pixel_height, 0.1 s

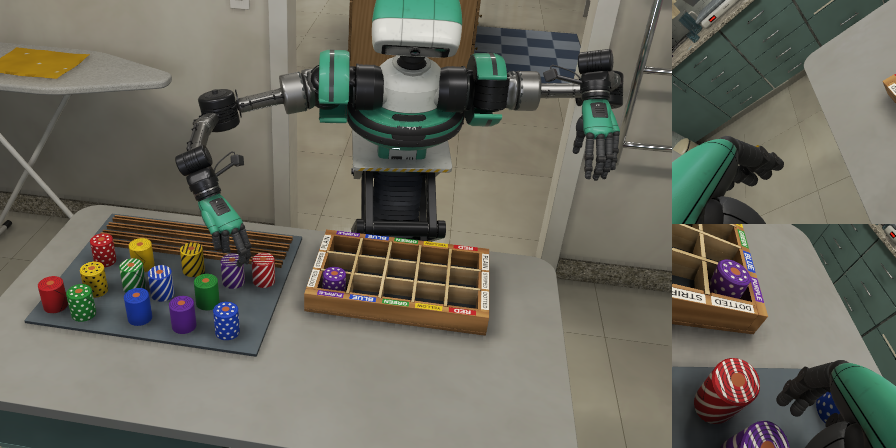R -215 958 1328, 0 100 1, 65 0 -76, 70, tips 15 4 124, 24 90 126, 6 89 126, -10 40 66, -22 39 59. L 576 764 1430, 0 100 0, 0 0 100, 96, tips 15 12 123, 21 -106 124, 4 -106 125, -13 -107 122, -28 -104 102. Base. Camera 1057, 1 55 83, 100 -2 0

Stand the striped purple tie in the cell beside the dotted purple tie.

R231258080500500500491t500505500i500495500m500495500r500500500l500500500 L583160293 B500500500
